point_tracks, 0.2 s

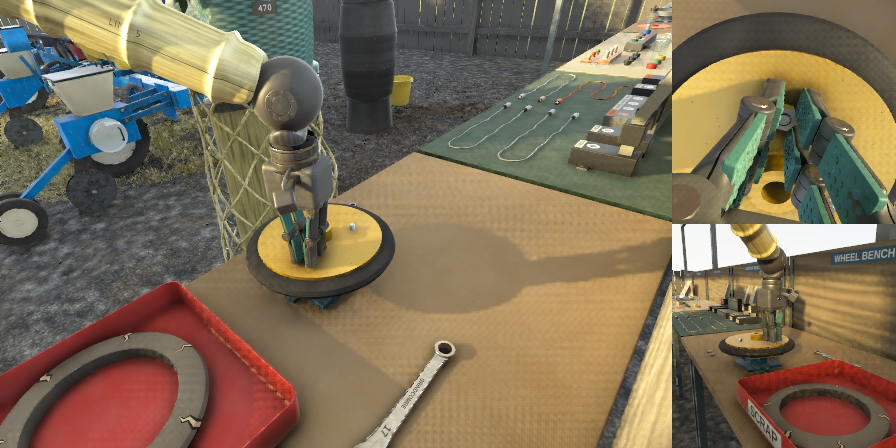R -43 36 592, 7 83 56, -91 -18 38, 12. Base. Camera 462, -7 -83 -55
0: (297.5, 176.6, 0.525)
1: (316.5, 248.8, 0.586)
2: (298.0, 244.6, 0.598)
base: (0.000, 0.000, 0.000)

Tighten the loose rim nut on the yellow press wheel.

0: (297.6, 176.3, 0.524)
1: (310.8, 249.3, 0.585)
2: (302.9, 243.5, 0.598)
